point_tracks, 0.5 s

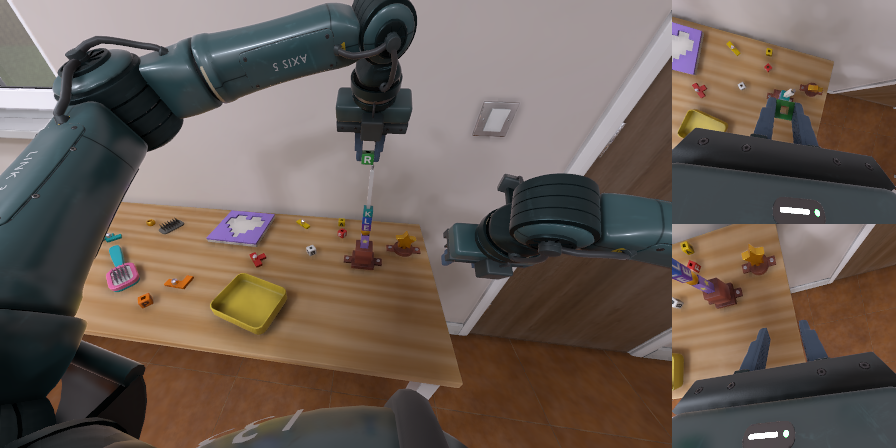R 231 67 412, 9 37 92, 99 7 -13, 42. L 63 -138 440, 5 41 91, 99 7 -9, 23. Base. Head 16 38. Camera 498, 0 -79 -61
0: (498.3, 239.4, 0.301)
1: (442.8, 257.8, 0.416)
2: (478.5, 260.9, 0.408)
10: (373.2, 96.1, 0.331)
11: (378.1, 153.4, 0.438)
12: (356.1, 152.4, 0.442)
base: (0.000, 0.000, 0.000)
head: (0.279, 0.656)

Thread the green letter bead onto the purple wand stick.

0: (498.4, 239.5, 0.301)
1: (442.9, 257.8, 0.416)
2: (478.6, 260.9, 0.408)
10: (380.2, 97.9, 0.353)
11: (381.7, 152.1, 0.461)
12: (362.5, 151.0, 0.464)
